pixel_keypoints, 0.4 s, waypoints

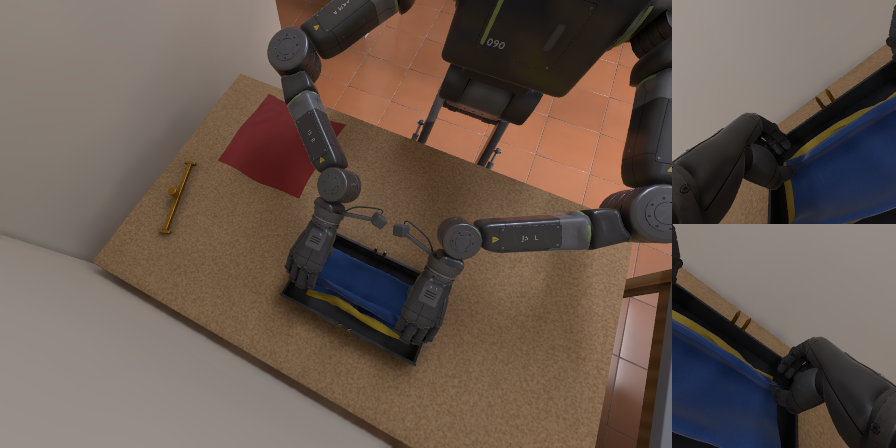R -50 120 711, -13 62 77, -43 66 -61, 23, tips 15 28 124, 21 66 125, 4 66 125, -12 67 121, -28 68 109. L 144 210 669, -13 63 77, 43 -66 61, 22, tips 15 -28 124, 21 -66 125, 4 -66 125, -13 -66 121, -28 -68 110. Base. Camera 759, -3 -36 -93

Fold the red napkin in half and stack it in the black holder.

R469502391476531422464562419t500494500i500506500m500506500r500506500l500506500 L583584382569600417561635413t500506500i500494500m500494500r500494500l500494500 B500500500
